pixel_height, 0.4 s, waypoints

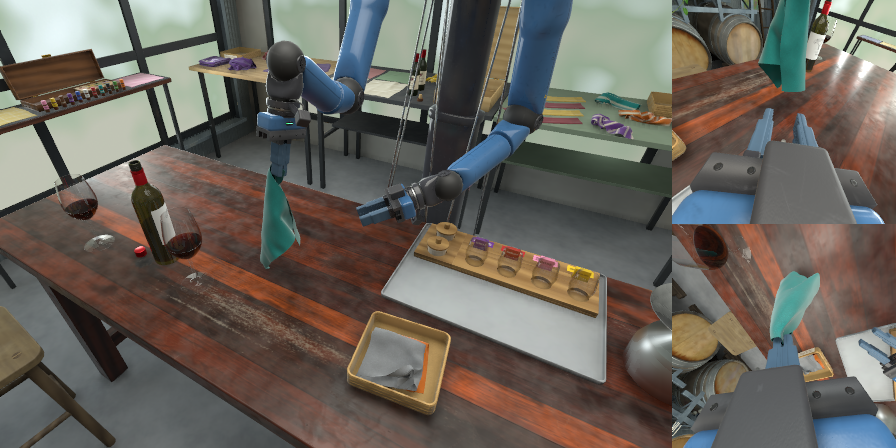R -132 392 747, -14 97 -18, 71 22 67, 2. L 64 549 791, -94 31 -13, -14 -1 99, 31. Base. Camera 724, -1 59 81, 100 1 0

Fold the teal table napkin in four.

R278169332500500500502 L363215174 B500500500
